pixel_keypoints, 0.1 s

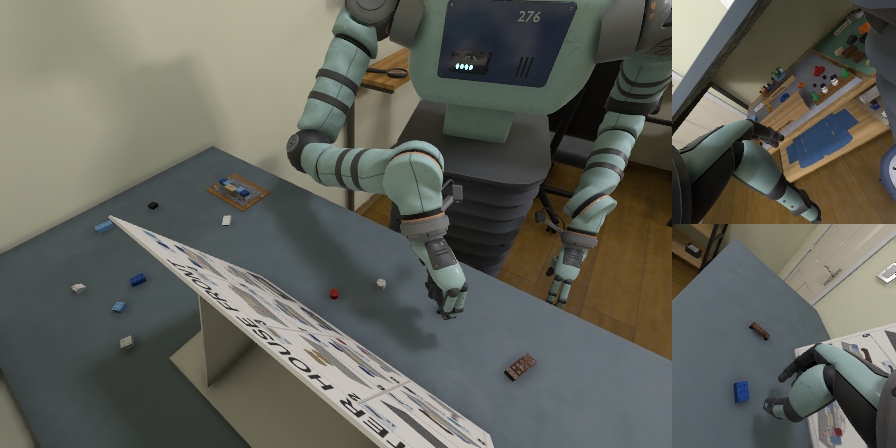R 158 121 498, 5 75 66, 31 61 -73, 15, tips 13 20 104, 13 59 105, 5 36 62. L 496 150 758, 4 73 68, 40 -64 66, 81, tips 13 10 103, 18 -89 104, 3 -90 105. Base. Camera 1286, -4 -73 -68

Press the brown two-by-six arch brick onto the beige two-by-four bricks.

R660566430628633445647666436t500501500i499499500m500500500 L735544500 B500500500
